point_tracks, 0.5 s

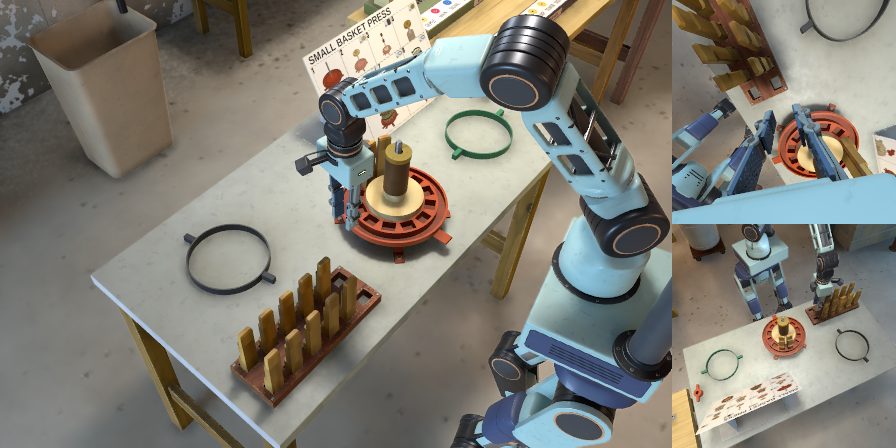R 18 -20 1296, 1 65 76, -63 -58 51, 30. Base. Camera 1176, -1 -65 -76
0: (343.9, 170.0, 1.205)
1: (352.0, 220.1, 1.283)
2: (335.9, 205.6, 1.309)
base: (0.000, 0.000, 0.000)

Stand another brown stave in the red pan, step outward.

0: (348.5, 226.6, 1.154)
1: (357.9, 274.2, 1.234)
2: (338.2, 260.2, 1.256)
